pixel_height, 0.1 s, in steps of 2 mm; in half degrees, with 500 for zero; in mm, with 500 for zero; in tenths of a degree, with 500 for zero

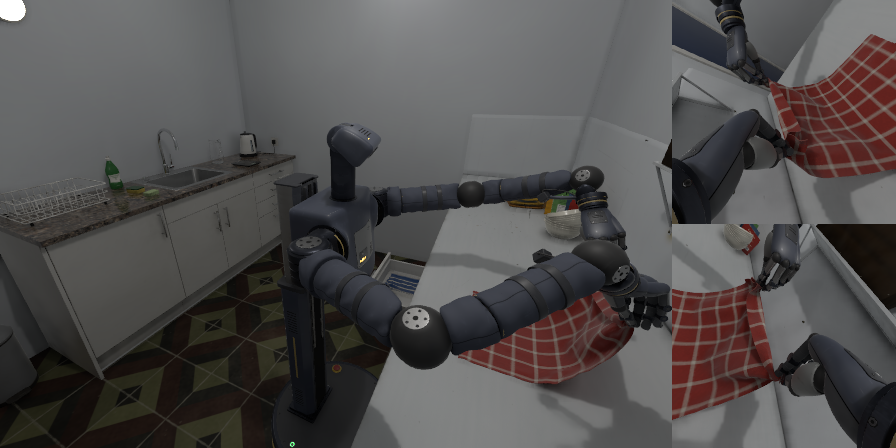R 564 420 465, 34 94 -10, 83 -25 50, 0, tips 9 47 122, 20 50 126, 5 53 128, -12 47 121, -28 48 110. L 669 421 678, 28 95 -14, 41 1 91, 0, tips 11 -50 122, 19 -46 124, 3 -55 129, -13 -47 122, -28 -49 110. Base. Camera 1525, -1 41 91, 100 1 0

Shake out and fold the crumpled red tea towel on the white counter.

R607318546502506508500t509520491i500485494m500488494r500500500l500500500 L582262546503502505500t507480491i500513495m501515492r500500500l500499499 B500500500
